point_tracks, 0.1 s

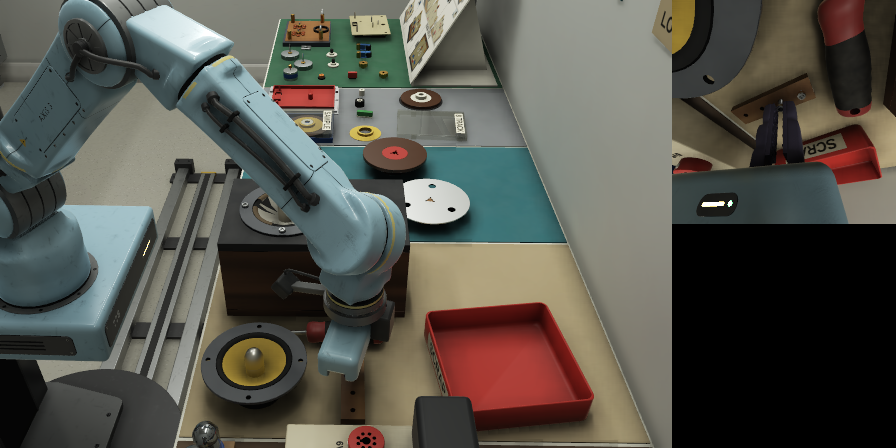R 22 164 799, 1 80 60, 27 -58 77, 7. Base. Camera 641, -1 -80 -60
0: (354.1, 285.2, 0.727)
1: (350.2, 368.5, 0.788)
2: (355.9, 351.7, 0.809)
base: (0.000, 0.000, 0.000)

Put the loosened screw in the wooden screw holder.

0: (354.0, 286.5, 0.728)
1: (350.5, 368.8, 0.791)
2: (355.6, 353.6, 0.810)
